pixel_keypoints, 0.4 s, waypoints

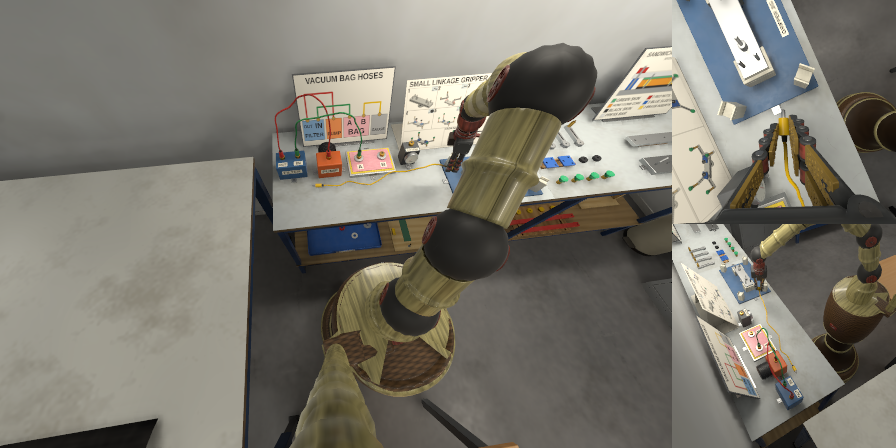R 473 -237 910, 21 40 89, -25 90 -34, 16. Camera 866, 0 -42 -91

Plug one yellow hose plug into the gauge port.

R638363467619385479617392489
